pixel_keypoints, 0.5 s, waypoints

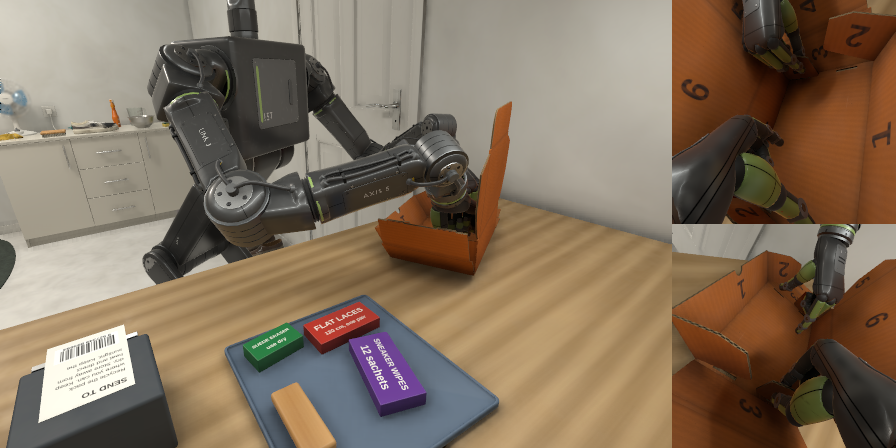R 211 49 691, 9 93 35, 53 -34 78, 0, tips 16 39 123, 17 50 125, 6 45 62, -10 43 56, -22 42 51. L 273 -10 844, 10 92 39, -23 -36 90, 69, tips 18 16 120, 15 -93 127, 6 -44 74, -10 -40 66, -22 -39 60. Base. Camera 349, -3 -93 -38

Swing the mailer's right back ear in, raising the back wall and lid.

R610453502608546501611539501t505531484i507468481m500499500r500500500l500500500 L618377511601450501625463493t498496503i501487497l501500499 B500500500
